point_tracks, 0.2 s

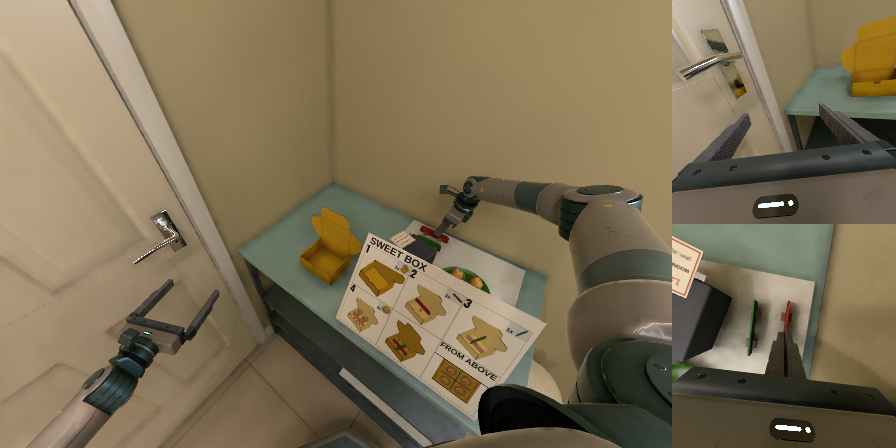R 408 33 989, -15 57 81, 62 -58 52, 3. L -409 188 707, 16 -54 83, 98 21 -5, 128. Base. Camera 755, 0 -72 -69
0: (453.7, 213.2, 0.892)
1: (436.3, 233.0, 0.984)
2: (438.6, 229.6, 0.995)
10: (159.8, 326.4, 0.608)
11: (215.9, 294.9, 0.703)
12: (166.6, 283.5, 0.711)
base: (0.000, 0.000, 0.000)

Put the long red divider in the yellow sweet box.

0: (453.5, 213.2, 0.892)
1: (436.4, 232.8, 0.984)
2: (438.4, 229.8, 0.995)
10: (159.9, 326.4, 0.608)
11: (215.9, 294.9, 0.703)
12: (166.6, 283.5, 0.711)
